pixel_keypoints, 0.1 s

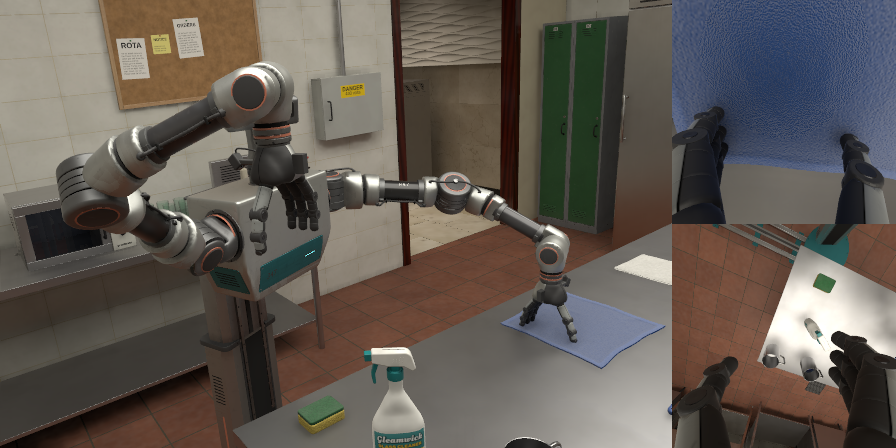R -88 13 917, 8 95 29, 48 -29 83, 107, tips 0 -64 146, 23 61 147, 0 61 147, -23 61 147. L 614 298 1588, 8 95 30, 57 20 -80, 126, tips 0 76 145, 23 -74 146, 0 -74 146, -23 -75 146. Base. Camera 821, -8 -95 -30

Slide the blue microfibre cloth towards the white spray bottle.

R447412523437531530468500517t500506499i500489499m500489499r500489499 L703603488725674487680647488t500500500i500500500m500500500r500501500 B500500500
